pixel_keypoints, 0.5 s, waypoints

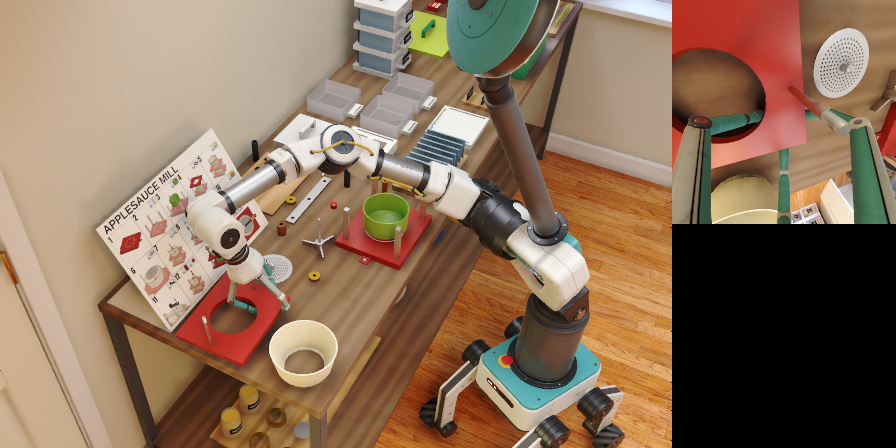R -153 188 1714, 30 60 74, 87 -49 5, 62, tips 0 -38 197, 33 18 199, -31 18 199. Base. Camera 2119, 0 -73 -69

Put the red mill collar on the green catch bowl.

R420560490423614489448595491t500545486i445465473m552466475 B500500500
